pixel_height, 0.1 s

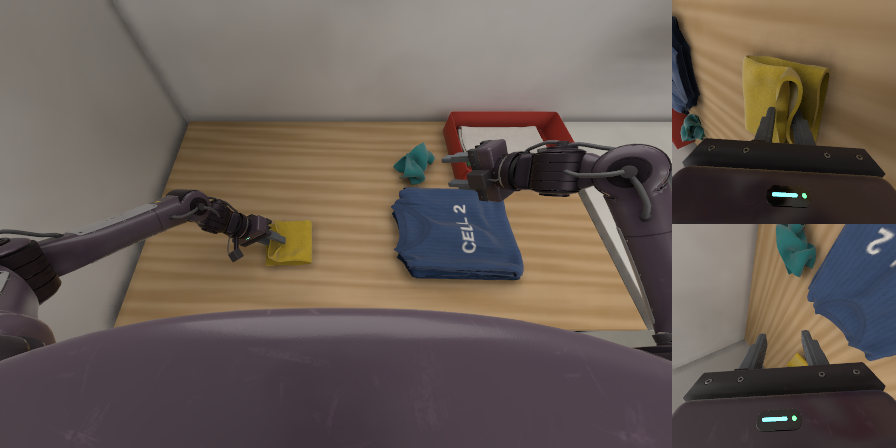R 264 477 387, -41 71 58, 41 71 -58, 50. L -177 735 328, 58 81 5, -81 58 -7, 24. Base. Head 0 62. Camera 767, 0 88 47, 100 0 0

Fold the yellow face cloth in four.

R451170289 L276240032500500500501 B500500500
